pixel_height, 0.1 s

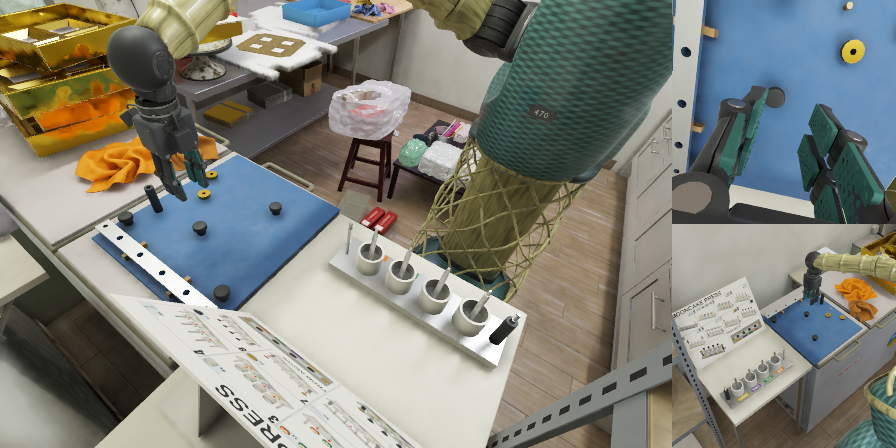R -271 424 507, 1 100 1, 57 -1 82, 40. Camera 567, 5 72 69, 100 -7 0

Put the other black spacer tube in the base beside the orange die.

R165176136500500501500
